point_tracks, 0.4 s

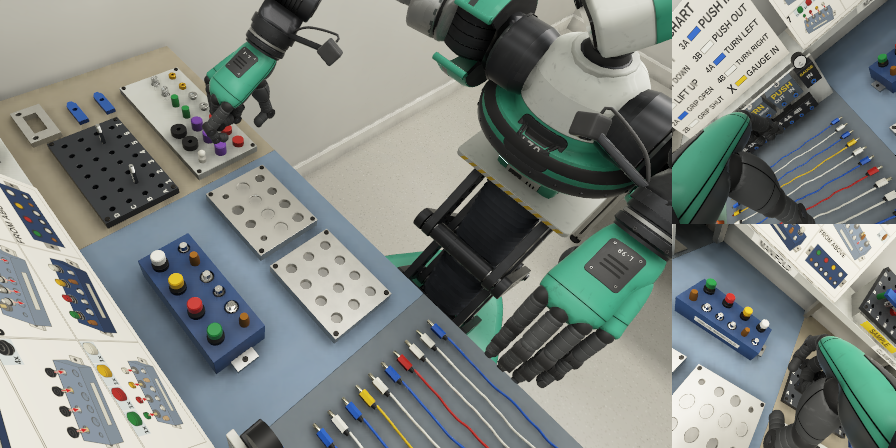R -150 -143 731, -14 57 81, -74 49 -47, 32, tips 16 14 108, 16 79 109, 6 44 74, -10 40 66, -22 39 60. L 209 103 497, -13 58 80, 74 -48 47, 96, tips 15 12 123, 21 -106 124, 4 -106 125, -13 -107 122, -28 -104 102. Base. Camera 727, 13 -58 -80
0: (237.8, 68.8, 0.634)
1: (253.7, 126.5, 0.743)
2: (226.4, 139.4, 0.718)
3: (0.016, 0.014, 0.108)
4: (0.016, 0.079, 0.109)
5: (0.006, 0.044, 0.074)
6: (-0.010, 0.040, 0.066)
7: (-0.022, 0.039, 0.060)
10: (594.1, 261.3, 0.401)
11: (556.8, 289.2, 0.524)
12: (498.4, 352.0, 0.470)
13: (0.015, 0.012, 0.123)
14: (0.021, -0.106, 0.124)
15: (0.004, -0.106, 0.125)
16: (-0.013, -0.107, 0.122)
17: (-0.028, -0.104, 0.102)
base: (0.000, 0.000, 0.000)

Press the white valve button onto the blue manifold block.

done
